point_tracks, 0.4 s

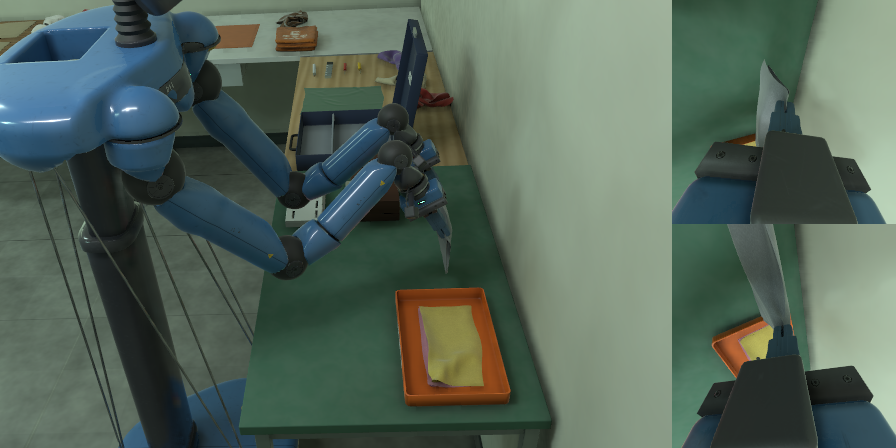R 248 14 1542, 54 71 45, 84 -43 -33, 2. L 257 -93 1700, 54 71 46, 84 -43 -33, 2. Base. Camera 1070, -5 -83 -56
0: (417.2, 191.3, 1.487)
1: (438.1, 231.2, 1.545)
2: (446.6, 227.1, 1.538)
10: (413.0, 150.8, 1.646)
11: (439.7, 184.5, 1.697)
12: (431.9, 188.4, 1.704)
base: (0.000, 0.000, 0.000)

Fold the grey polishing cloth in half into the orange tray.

0: (417.1, 191.3, 1.487)
1: (437.8, 231.3, 1.546)
2: (446.8, 227.0, 1.538)
10: (412.7, 150.7, 1.645)
11: (439.7, 184.3, 1.696)
12: (431.5, 188.4, 1.703)
